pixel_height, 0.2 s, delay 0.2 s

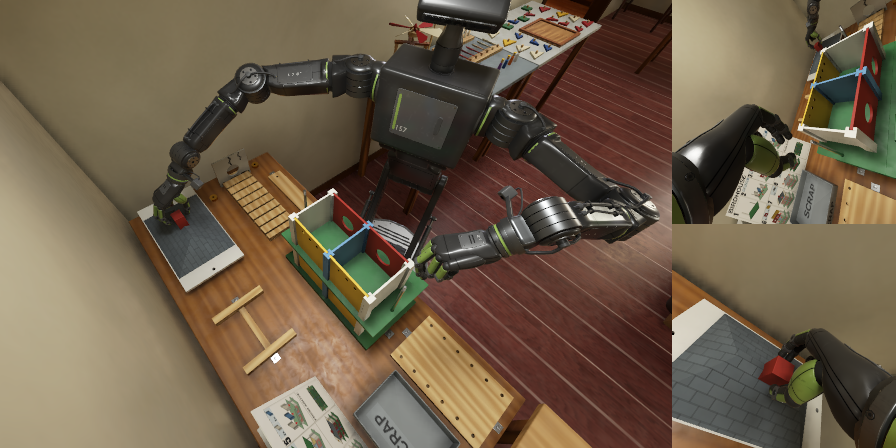R -496 823 594, -1 100 -2, -77 -2 -64, 45, tips 15 17 124, 24 77 125, 6 77 125, -10 40 66, -22 39 59. L 218 552 270, -19 96 -18, 98 17 -11, 21, tips 15 -29 124, 24 -64 126, 7 -65 125, -10 -41 66, -22 -39 60. Base. Camera 939, 3 82 57, 100 -4 0

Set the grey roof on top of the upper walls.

R178217106500500500501t500500500i500500500m500499500r500500500l501500501 L432272387500500500501t500501500i500499500r500500500l501500500 B500500500
